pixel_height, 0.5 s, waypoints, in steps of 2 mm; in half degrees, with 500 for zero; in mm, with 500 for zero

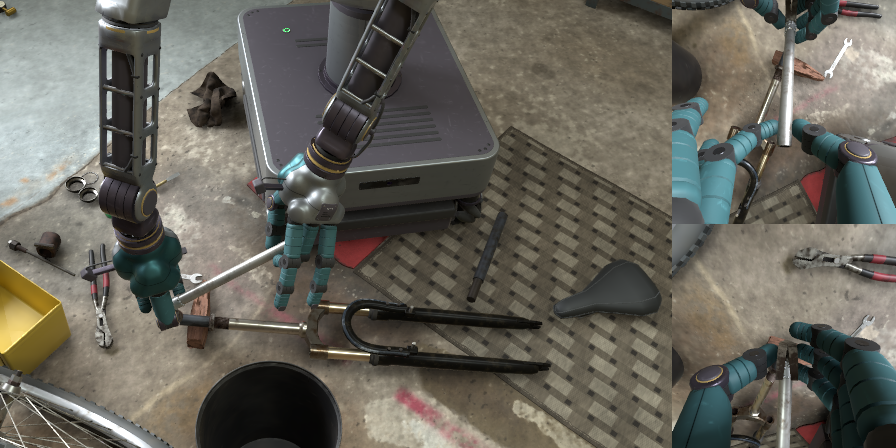R -264 1279 839, 6 100 3, -36 0 93, 21, tips 0 -21 228, 37 20 232, 0 28 234, -37 22 232. L -37 1175 918, -34 93 -14, -37 1 93, 14, tips 0 24 231, 37 -126 232, 0 -18 234, -37 -124 232. Camera 1402, 5 76 65, 100 -7 0

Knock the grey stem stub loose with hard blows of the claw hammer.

R158298078497500506485t500511497i500497500m500486497r500493499 L279249114500500500487t500483493i500500500m500527487r500500500
